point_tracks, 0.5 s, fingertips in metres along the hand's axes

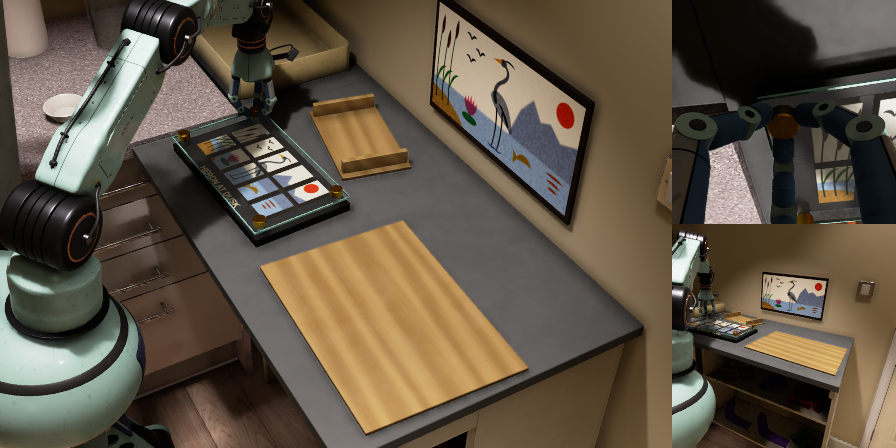R -175 -250 2041, -1 77 64, -13 63 -76, 19, tips 0 -18 146, 15 9 146, -16 8 146. Base. Camera 1171, 0 -77 -64
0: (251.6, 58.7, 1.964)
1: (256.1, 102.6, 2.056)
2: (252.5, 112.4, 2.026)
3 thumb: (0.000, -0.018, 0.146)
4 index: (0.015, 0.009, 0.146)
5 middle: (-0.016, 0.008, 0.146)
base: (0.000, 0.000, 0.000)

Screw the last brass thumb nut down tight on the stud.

0: (250.9, 58.4, 1.964)
1: (248.8, 102.5, 2.056)
2: (259.1, 112.2, 2.026)
3 thumb: (0.000, -0.021, 0.146)
4 index: (0.018, 0.010, 0.147)
5 middle: (-0.018, 0.011, 0.147)
